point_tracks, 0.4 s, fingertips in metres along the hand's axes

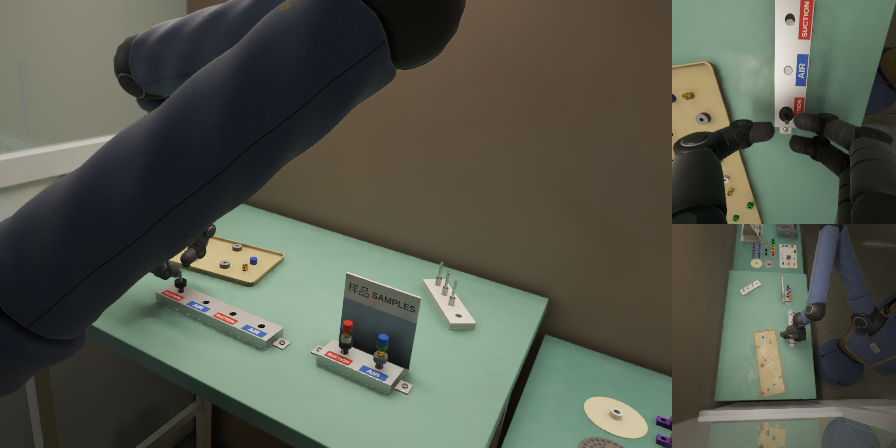R -276 77 926, -9 92 38, -53 28 -80, 19, tips 0 -23 159, 15 20 160, -15 18 159. Base. Camera 501, 9 -92 -37
0: (174.8, 202.6, 0.880)
1: (184.8, 263.2, 0.942)
2: (167.4, 271.0, 0.910)
3 thumb: (0.000, -0.023, 0.159)
4 index: (0.015, 0.020, 0.160)
5 middle: (-0.015, 0.018, 0.159)
base: (0.000, 0.000, 0.000)

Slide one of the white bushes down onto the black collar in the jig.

0: (183.8, 184.4, 0.931)
1: (196.3, 245.4, 0.985)
2: (173.5, 247.7, 0.968)
4 index: (0.015, 0.021, 0.160)
5 middle: (-0.015, 0.020, 0.160)
